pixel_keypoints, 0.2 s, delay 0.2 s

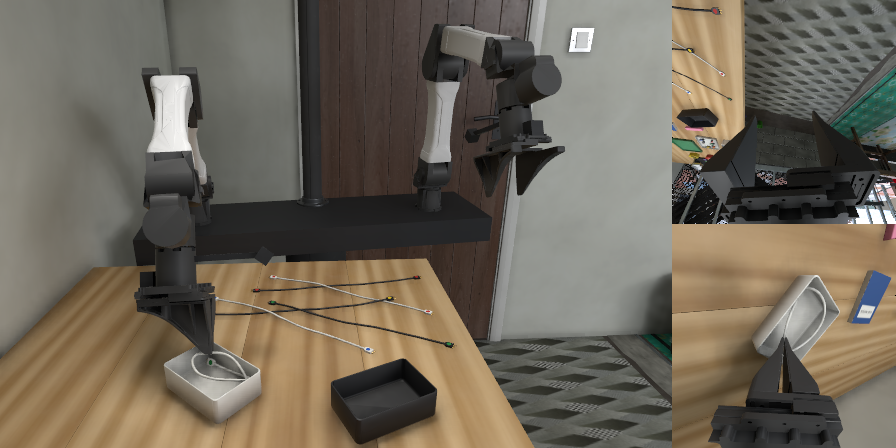R -186 177 675, 6 99 -9, -3 -9 -100, 1. L 324 -65 893, 8 100 -2, 92 -7 39, 75. Camera 1249, 0 -94 -34

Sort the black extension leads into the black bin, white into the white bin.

R371559498373680498369683505 L660356500685447500647450500
